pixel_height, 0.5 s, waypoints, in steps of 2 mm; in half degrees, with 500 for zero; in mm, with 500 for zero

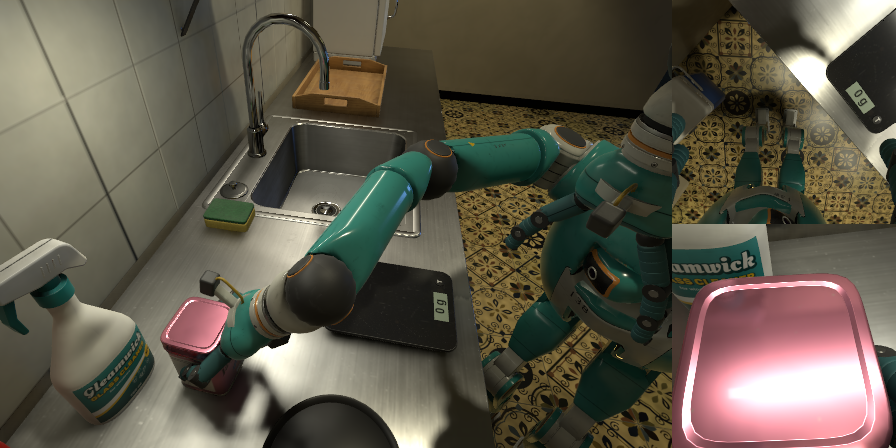R -161 458 275, -68 72 16, 24 1 97, 67, tips 0 -43 145, 12 41 146, -12 41 147. L 276 288 264, 0 100 0, -59 0 81, 126, tips 0 75 145, 12 -74 147, -12 -74 147. Camera 1434, 3 65 76, 100 -4 0

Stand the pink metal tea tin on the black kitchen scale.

R235304517500500500486t500536490i500470493m500469493 L575276573
